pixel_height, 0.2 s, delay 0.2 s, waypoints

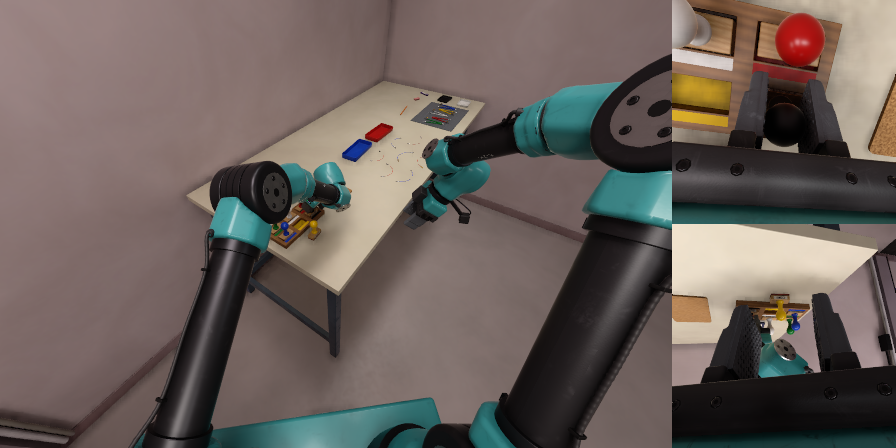R 215 522 534, -48 87 8, -15 0 -99, 43. L -100 654 731, -41 87 28, 57 1 82, 26. Camera 703, 0 72 70, 100 0 0

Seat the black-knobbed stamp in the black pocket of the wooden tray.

R411216180500499501500 L309205047500501500517
